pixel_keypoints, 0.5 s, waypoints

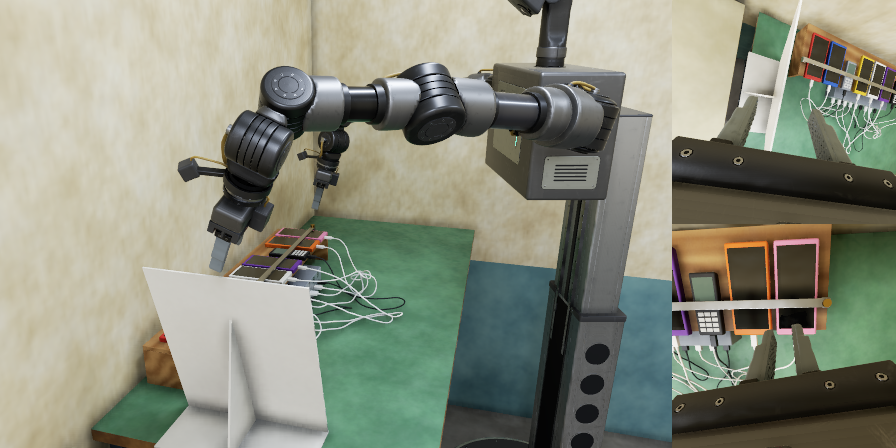R -63 -63 1755, -27 90 34, 9 -33 94, 20. L -172 40 878, -33 71 63, 27 -57 78, 60. Base. Camera 732, 0 -94 -33

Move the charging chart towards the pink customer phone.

R490400539481454537482450536 L405482523398540520377585522 B500500500
